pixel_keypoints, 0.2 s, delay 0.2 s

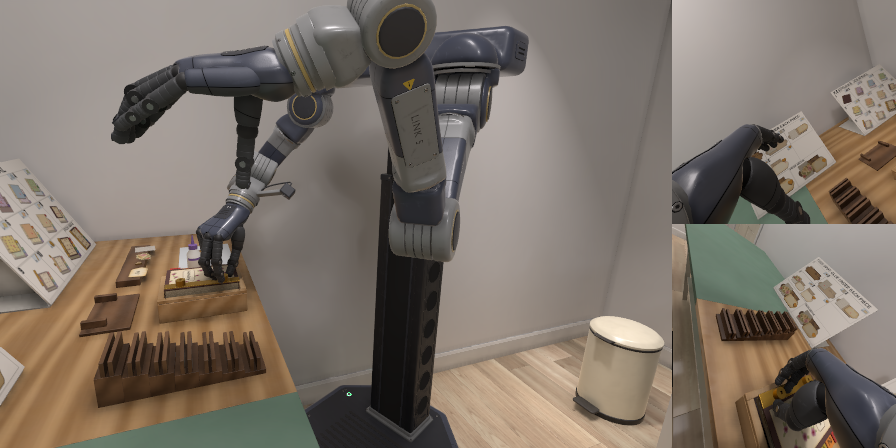R -224 98 759, -7 99 16, -46 11 -88, 17, tips 14 32 124, 25 65 126, 5 62 125, -10 43 56, -22 41 51. L -152 -73 398, -48 79 38, 87 40 27, 96, tips 15 12 123, 21 -106 124, 4 -106 125, -13 -107 122, -28 -104 102. Base. Camera 371, 2 -97 -25

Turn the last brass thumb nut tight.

R389483500396567504380575496t501495501i499501500m501504500r500498507l501498506 L398230500 B500500500
